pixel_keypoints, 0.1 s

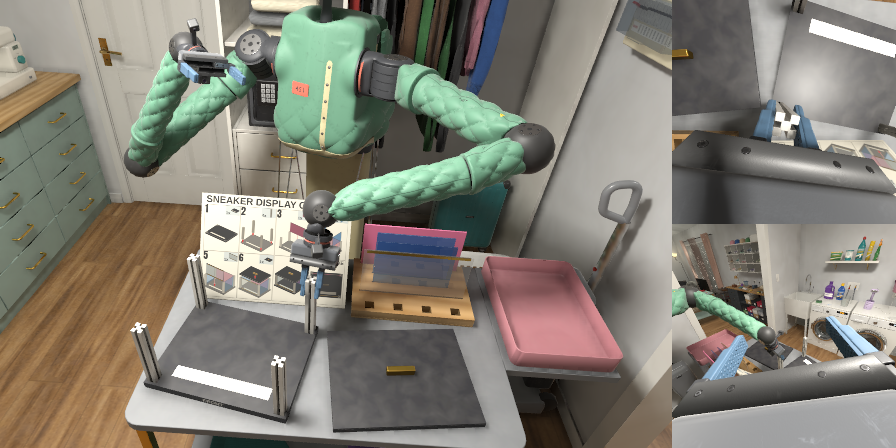R -280 -349 1061, 57 57 -59, -78 15 -61, 110. L -62 165 1080, -14 96 25, -97 -18 16, 24. Base. Camera 1767, 5 -80 -59

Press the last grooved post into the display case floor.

R364256500 L480537509470604507477606510 B500500500
